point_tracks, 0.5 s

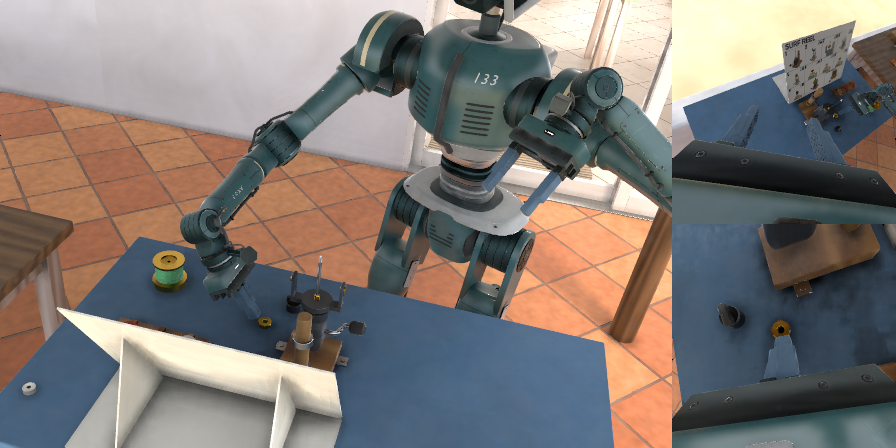R -167 177 1406, 44 83 35, -33 51 -80, 0. L 265 -45 1069, -63 77 1, -59 -49 65, 68. Base. Camera 970, 9 -83 -56
0: (222.7, 262.8, 1.364)
1: (254.2, 308.0, 1.414)
2: (250.0, 314.0, 1.398)
10: (558.3, 133.0, 1.067)
11: (487.3, 180.9, 1.097)
12: (530.4, 207.6, 1.040)
base: (0.000, 0.000, 0.000)

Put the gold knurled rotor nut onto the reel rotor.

0: (236.2, 260.2, 1.354)
1: (266.4, 302.0, 1.423)
2: (253.1, 319.3, 1.377)
10: (558.4, 133.0, 1.067)
11: (487.3, 180.8, 1.097)
12: (530.5, 207.6, 1.040)
